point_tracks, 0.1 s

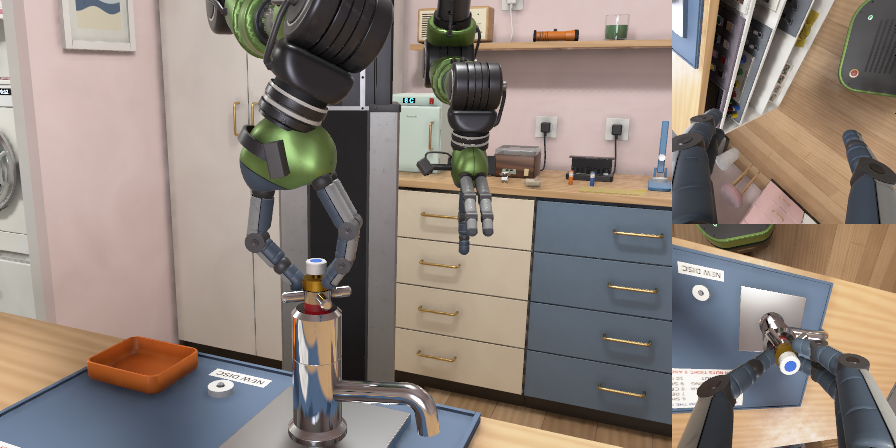R -22 47 633, 20 96 20, 96 -15 -22, 17, tips 0 -17 145, 12 17 146, -12 18 146. L 213 20 1038, -2 97 -23, 3 23 97, 126, tips 0 75 145, 12 -74 147, -12 -74 147. Base. Camera 375, 0 -97 -22
0: (285.2, 149.4, 0.609)
1: (293.4, 274.7, 0.637)
2: (330.3, 269.4, 0.629)
3: (0.000, -0.017, 0.145)
4: (0.012, 0.017, 0.146)
5: (-0.012, 0.018, 0.146)
10: (468.1, 163.1, 1.065)
11: (463.1, 244.8, 1.109)
12: (478.8, 225.5, 0.967)
13: (0.000, 0.075, 0.145)
14: (0.012, -0.074, 0.147)
15: (-0.012, -0.074, 0.147)
base: (0.000, 0.000, 0.000)

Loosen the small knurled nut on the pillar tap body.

0: (289.0, 149.9, 0.594)
1: (302.4, 275.4, 0.626)
2: (323.0, 268.2, 0.635)
3: (0.000, -0.004, 0.140)
4: (0.012, 0.009, 0.143)
5: (-0.012, 0.009, 0.143)
10: (468.3, 163.1, 1.065)
11: (463.2, 244.7, 1.109)
12: (479.0, 225.6, 0.967)
